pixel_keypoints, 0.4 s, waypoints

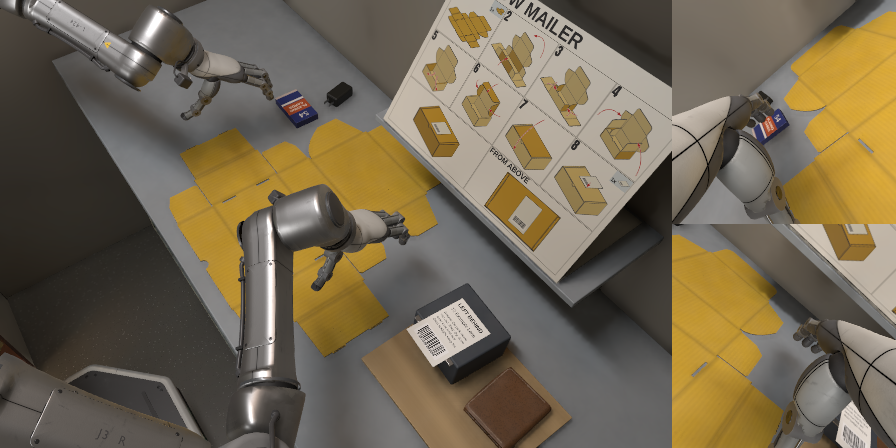R 30 60 1007, -5 63 77, 77 -46 43, 104, tips 6 -37 116, 25 137 117, 7 138 117, -11 137 116. L -219 -231 1221, -7 62 78, -86 36 -36, 104, tips 6 37 116, 25 -138 116, 7 -139 116, -11 -139 113. Base. Camera 1772, -2 -58 -81

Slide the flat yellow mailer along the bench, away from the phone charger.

R524490525488584520545536519t502517512i500482514m500482514r500482513 L395273516369356513423329517t502482512i500518515m500518515r500518514 B500500500
